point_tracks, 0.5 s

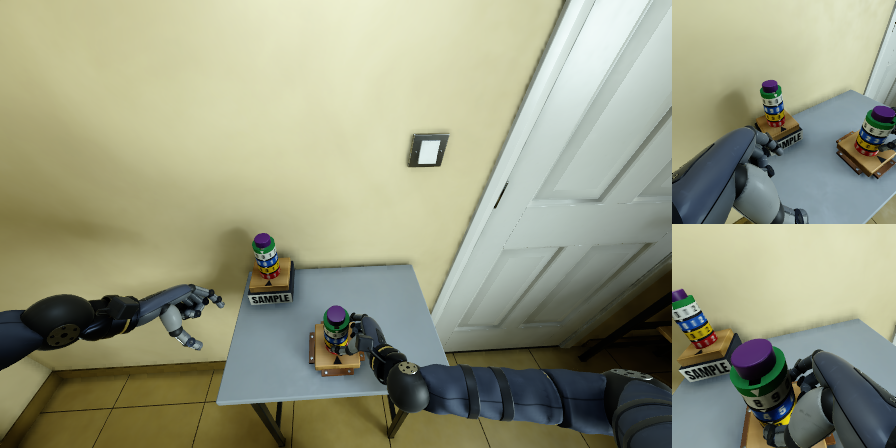R 11 270 626, -70 35 62, 33 -61 72, 35, tips 15 12 124, 15 78 125, 6 45 62, -10 43 56, -22 42 51. L -262 202 528, 50 71 50, -15 64 -75, 51, tips 15 -2 124, 15 -92 125, 6 -44 74, -10 -41 66, -21 -39 60. Base. Camera 681, 0 -77 -64
0: (379.4, 328.6, 0.552)
1: (335.9, 344.2, 0.606)
2: (343.1, 323.5, 0.646)
3: (0.015, 0.012, 0.124)
4: (0.015, 0.078, 0.125)
5: (0.006, 0.045, 0.062)
6: (-0.010, 0.043, 0.056)
7: (-0.022, 0.042, 0.051)
10: (158.5, 287.4, 0.468)
11: (198.1, 338.2, 0.501)
12: (216.1, 306.2, 0.555)
13: (0.015, -0.002, 0.124)
14: (0.015, -0.092, 0.125)
15: (0.006, -0.044, 0.074)
16: (-0.010, -0.041, 0.066)
17: (-0.021, -0.039, 0.060)
base: (0.000, 0.000, 0.000)

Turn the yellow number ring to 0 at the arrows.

0: (376.5, 336.2, 0.540)
1: (334.9, 341.5, 0.612)
2: (342.7, 327.8, 0.638)
3: (0.015, 0.024, 0.123)
4: (0.016, 0.066, 0.124)
7: (-0.021, 0.041, 0.052)
10: (158.5, 287.6, 0.468)
11: (198.0, 338.3, 0.502)
12: (216.1, 306.3, 0.555)
13: (0.015, -0.001, 0.124)
14: (0.015, -0.091, 0.125)
17: (-0.021, -0.039, 0.059)
